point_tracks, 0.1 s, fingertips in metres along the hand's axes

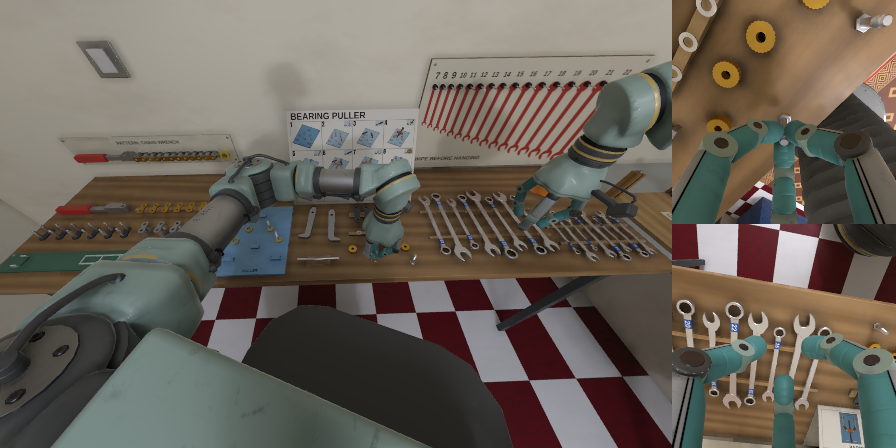R 417 -11 484, 1 65 76, -95 -24 21, 34, tips 0 -25 147, 21 13 147, -22 12 147. L 110 77 601, 1 65 76, 94 25 -22, 3, tips 0 9 146, 8 -5 146, -8 -5 146. Base. Head 19 48. Camera 565, -1 -65 -76
0: (572.6, 171.9, 0.393)
1: (542.5, 220.8, 0.478)
2: (514.4, 215.0, 0.489)
3 thumb: (0.000, -0.025, 0.147)
4 index: (0.021, 0.013, 0.147)
5 middle: (-0.022, 0.012, 0.147)
10: (383.0, 222.4, 0.510)
11: (380.2, 252.8, 0.599)
12: (371.9, 250.5, 0.604)
13 thumb: (0.000, 0.009, 0.146)
14 index: (0.008, -0.005, 0.146)
15 middle: (-0.008, -0.005, 0.146)
base: (0.000, 0.000, 0.000)
head: (0.335, 0.844)

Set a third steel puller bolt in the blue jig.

0: (534.2, 183.9, 0.417)
1: (511.5, 226.7, 0.505)
2: (486.3, 224.2, 0.511)
3 thumb: (0.000, -0.025, 0.146)
5 middle: (-0.021, 0.013, 0.147)
10: (372.8, 208.8, 0.472)
11: (370.9, 243.3, 0.560)
12: (363.1, 241.2, 0.565)
13 thumb: (0.000, 0.001, 0.142)
14 index: (-0.002, 0.002, 0.140)
15 middle: (0.002, 0.001, 0.140)
